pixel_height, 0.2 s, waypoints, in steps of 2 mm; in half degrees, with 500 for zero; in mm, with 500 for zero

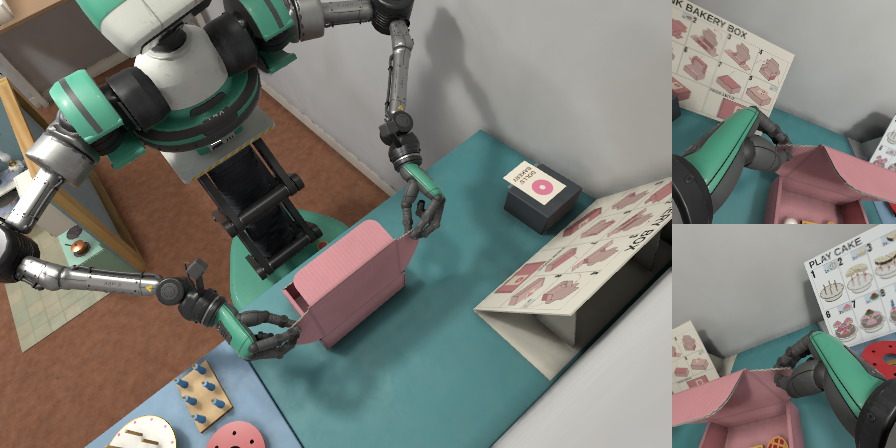R -205 710 259, 84 50 22, 25 0 -97, 0, tips 15 37 124, 23 50 125, 6 53 125, -10 40 66, -21 39 59. L 30 707 446, -40 50 -77, -89 0 46, 0, tips 13 -40 124, 19 -51 126, 6 -54 125, -9 -40 61, -20 -39 56. Camera 1633, -14 82 56, 98 17 0

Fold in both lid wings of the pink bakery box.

R287316461500556502500t503526489i496488494m498486492r500500493l501501495 L400225462502444500500t505473487i500514494m499513493r499499495l499499496
